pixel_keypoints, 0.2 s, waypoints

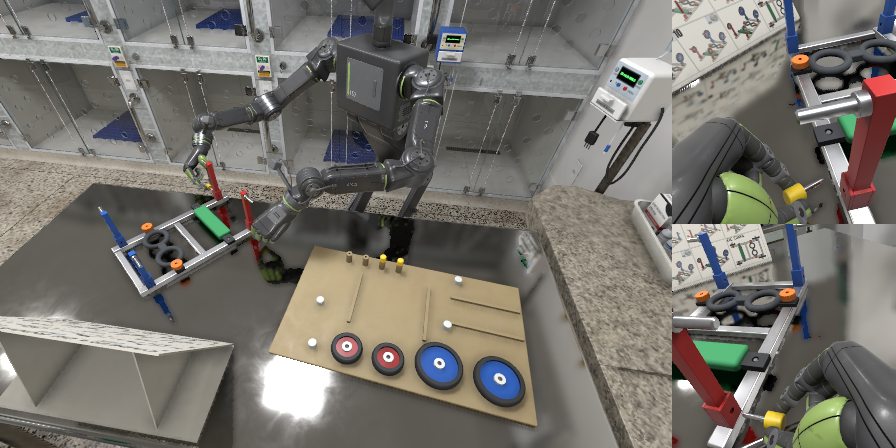R -425 -128 1131, 50 86 10, -72 47 -51, 3, tips 15 34 124, 16 58 125, 6 45 63, -10 43 56, -22 42 50. L -212 29 963, -37 44 82, 62 -54 57, 3, tips 22 -33 124, 17 -58 125, 6 -45 63, -10 -43 56, -22 -42 51. Base. Camera 725, 1 -73 -69

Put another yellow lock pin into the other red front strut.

R352393500374440498370442502t502519493i503482493m500499500r500500500l500500500 L433486499426511498422516503t495491498i501508497m500500500r500500500l501500500 B500500500
